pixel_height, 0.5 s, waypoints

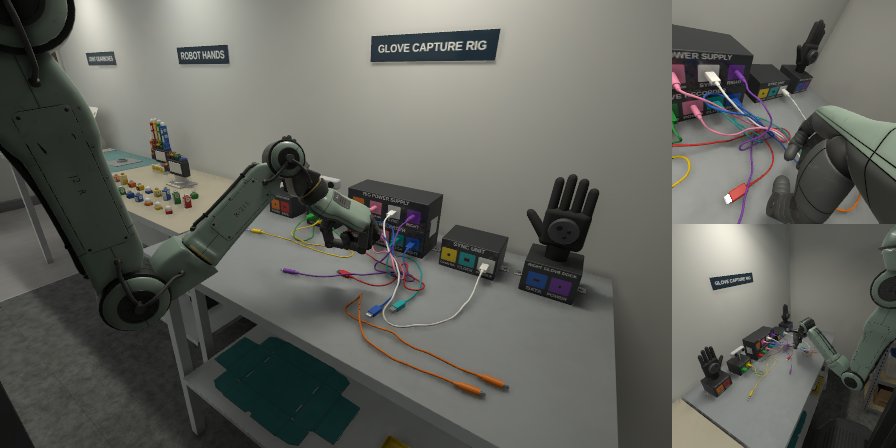R 37 368 697, 5 98 20, 99 -2 -14, 13, tips 22 34 129, 23 79 130, 8 52 90, -13 48 79. Base. Camera 467, 0 40 92, 100 -1 0

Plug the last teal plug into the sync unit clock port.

R364257086498440504501t500500500i500500500m500500500r500500500 B500500500
